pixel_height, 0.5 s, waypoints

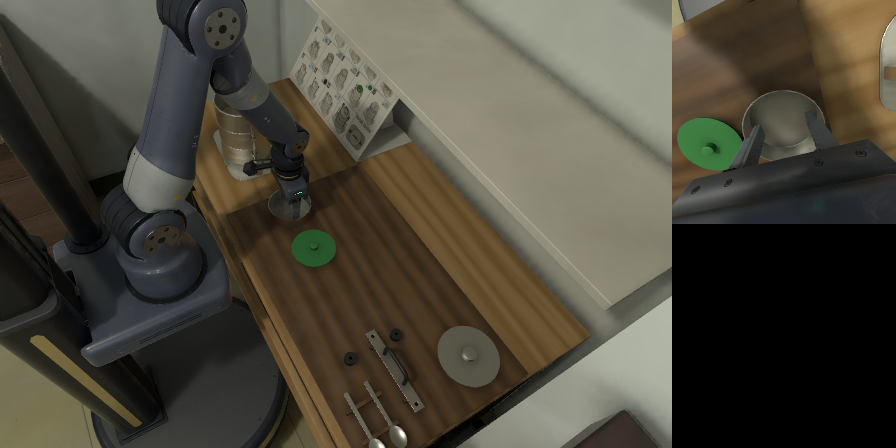R -55 870 697, 0 100 1, -44 -1 90, 60. Base. Camera 907, 5 80 59, 100 -7 0

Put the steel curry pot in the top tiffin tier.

R288205031500500500532 B500500500
